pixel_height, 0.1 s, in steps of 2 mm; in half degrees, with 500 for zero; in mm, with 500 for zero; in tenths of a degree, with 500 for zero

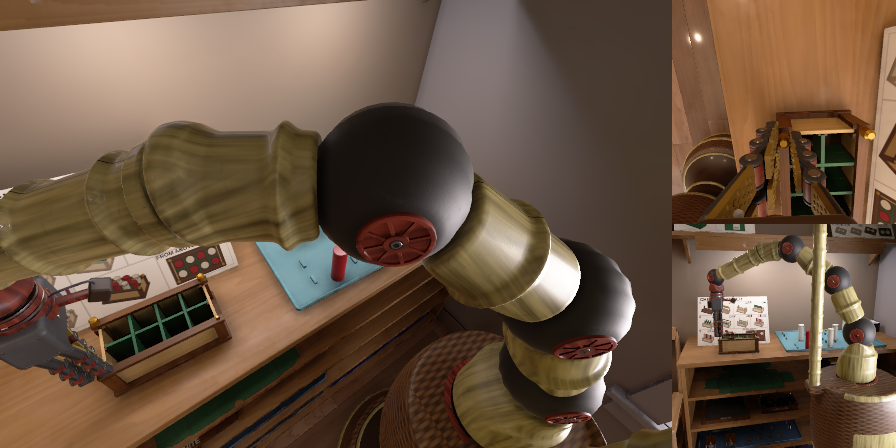R -352 539 184, -1 100 1, -54 -1 84, 12. Base. Camera 1458, 5 72 69, 100 -7 0

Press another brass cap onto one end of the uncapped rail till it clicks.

R091364460500500500489 B500500500
